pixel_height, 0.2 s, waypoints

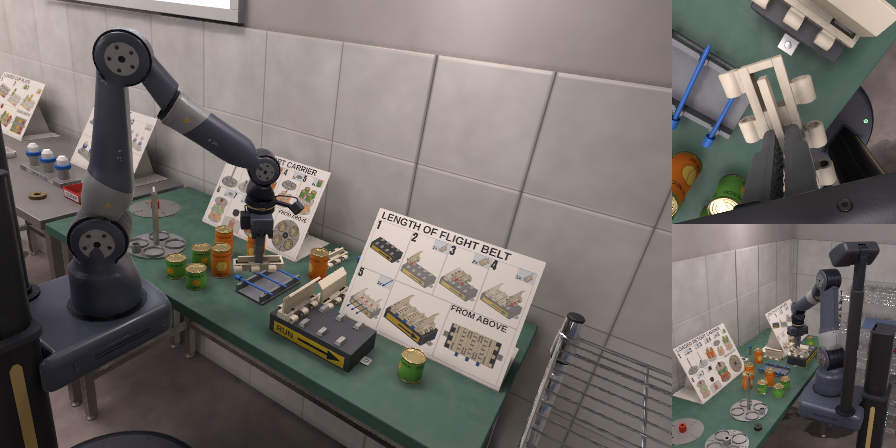R -128 529 985, 0 100 0, 25 0 -97, 5. Base. Camera 693, 4 39 92, 99 -11 0

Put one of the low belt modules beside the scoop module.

R278256179499467500495 B500500500
